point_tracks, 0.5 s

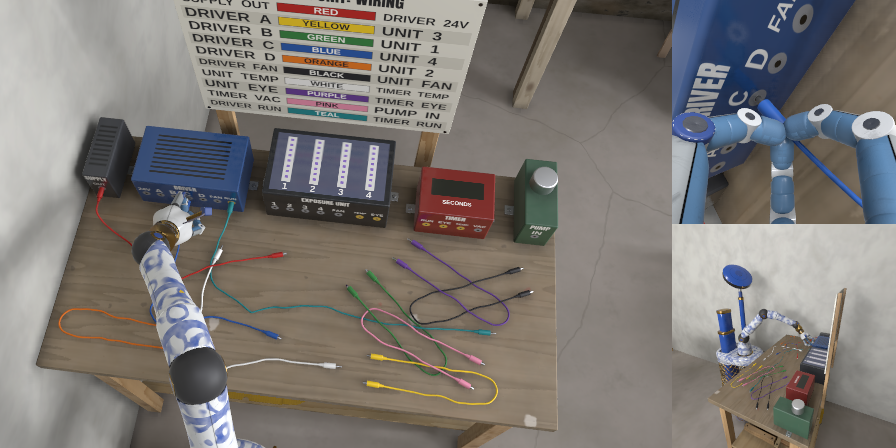R -352 -29 1582, 6 -32 95, -8 94 32, 1, tips 0 -7 130, 9 4 133, -8 3 133. Base. Camera 1478, 0 -42 -91
0: (169.4, 227.3, 1.469)
1: (184.6, 206.2, 1.579)
2: (184.6, 214.9, 1.586)
3: (0.000, -0.007, 0.130)
4: (0.009, 0.004, 0.133)
5: (-0.008, 0.003, 0.133)
base: (0.000, 0.000, 0.000)

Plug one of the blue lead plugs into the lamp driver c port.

0: (170.0, 225.6, 1.470)
1: (185.1, 204.8, 1.580)
2: (185.0, 213.0, 1.587)
3: (0.000, -0.003, 0.128)
4: (-0.003, -0.002, 0.123)
5: (0.004, -0.003, 0.124)
base: (0.000, 0.000, -0.001)
